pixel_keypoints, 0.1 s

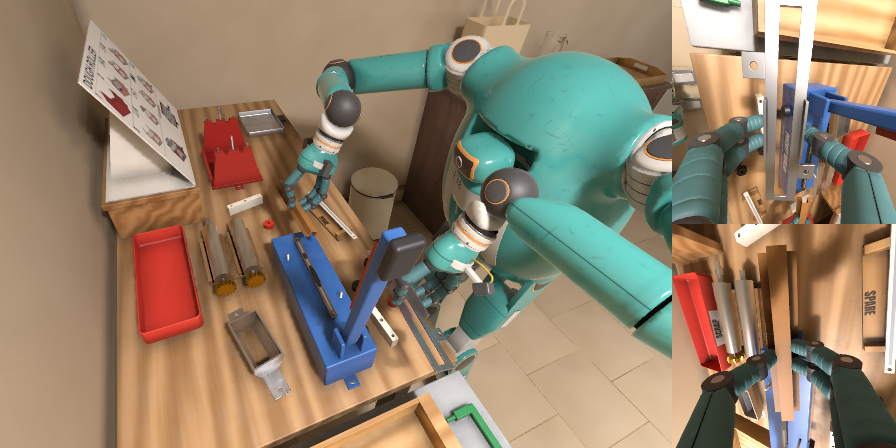R -86 -48 822, -43 77 47, 79 8 60, 12, tips 0 -15 145, 12 14 147, -12 14 146. L 128 126 614, -46 71 53, -81 -9 -59, 39, tips 0 28 145, 12 -28 146, -12 -27 147. Base. Camera 654, 7 -74 -67

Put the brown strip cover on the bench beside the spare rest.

R478383543454448546461449537t500512495i500490496m500492497 L617538499564609506581607492t500483495i500513497m500514496 B500500500
